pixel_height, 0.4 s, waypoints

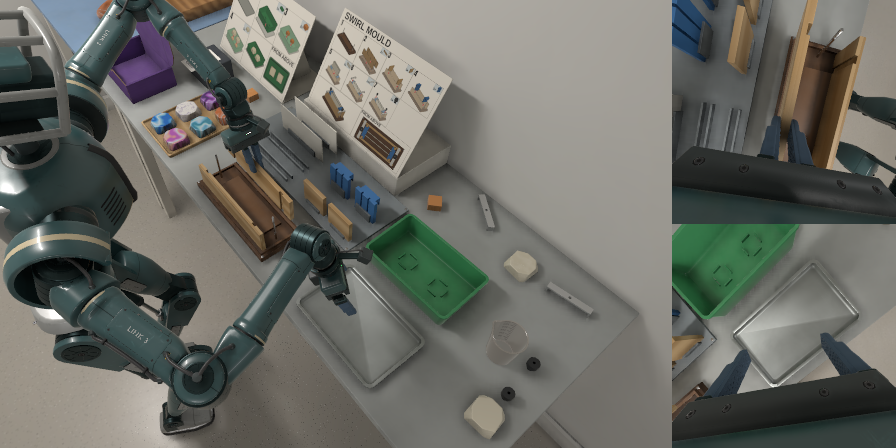R 26 948 536, 33 94 6, 18 0 -98, 98. L -207 958 912, 20 95 -25, -78 0 -63, 12. Base. Camera 1087, 0 80 60, 100 -1 0

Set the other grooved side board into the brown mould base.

R345288138 L255175102500500500488
